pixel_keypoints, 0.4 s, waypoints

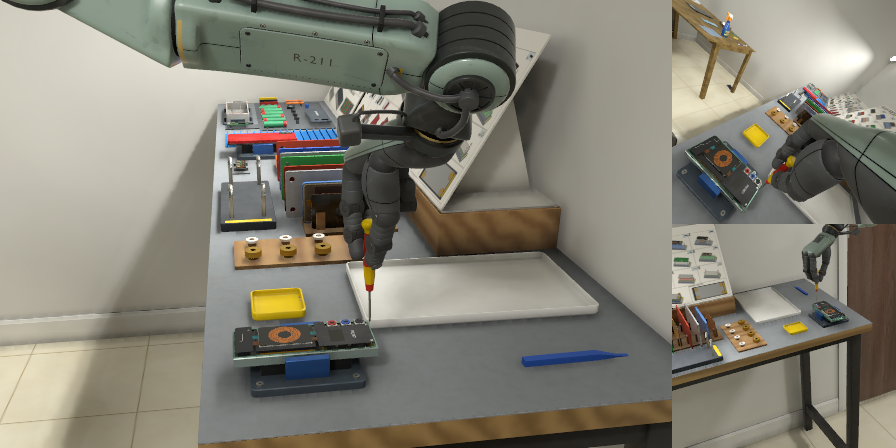R 39 25 746, -4 90 43, -33 -42 85, 1, tips 22 45 149, 32 67 151, 8 63 150, -14 51 70. Base. Camera 425, 0 -94 -35

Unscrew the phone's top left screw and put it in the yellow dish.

R536374497532536500531526496t501506498i498493497m500499499r500500500 B500500500
